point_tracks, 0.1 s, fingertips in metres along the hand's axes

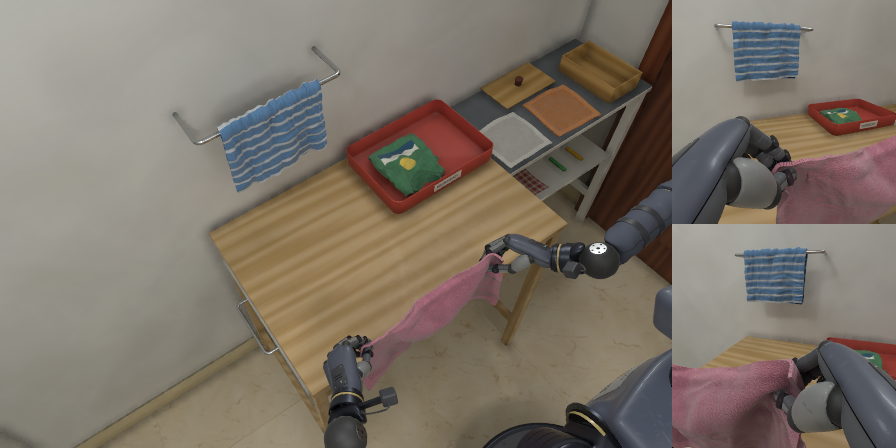R 334 101 1195, -64 57 52, -54 -81 22, 0, tips 18 52 119, 22 63 127, 4 56 124, -13 53 122, -28 55 110. L 64 255 1109, 48 -7 87, 54 81 -23, 0, tips 19 -49 121, 21 -59 126, 4 -51 123, -13 -50 122, -27 -52 109. Base. Camera 2099, -8 -58 -81
0: (532.7, 238.6, 1.133)
1: (490.2, 272.8, 1.193)
2: (484.7, 265.2, 1.198)
3 thumb: (0.018, 0.052, 0.119)
4 index: (0.022, 0.063, 0.127)
5 middle: (0.004, 0.056, 0.124)
6 ring: (-0.013, 0.053, 0.122)
7 little: (-0.028, 0.055, 0.110)
10: (338.4, 366.5, 1.004)
11: (369.5, 352.9, 1.106)
12: (364.0, 344.4, 1.111)
13 thumb: (0.019, -0.049, 0.121)
14 index: (0.021, -0.059, 0.126)
15 middle: (0.004, -0.051, 0.123)
16 ring: (-0.013, -0.050, 0.122)
17 little: (-0.027, -0.052, 0.109)
base: (0.000, 0.000, 0.000)

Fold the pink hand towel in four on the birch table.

0: (529.5, 247.0, 1.160)
1: (488.7, 280.6, 1.220)
2: (483.2, 273.2, 1.225)
3 thumb: (0.021, 0.078, 0.102)
4 index: (0.019, 0.032, 0.114)
5 middle: (0.005, 0.048, 0.120)
10: (338.1, 371.3, 1.034)
11: (369.2, 359.0, 1.135)
12: (363.8, 350.6, 1.140)
13 thumb: (0.021, -0.079, 0.101)
14 index: (0.019, -0.032, 0.114)
15 middle: (0.005, -0.044, 0.119)
16 ring: (-0.013, -0.051, 0.122)
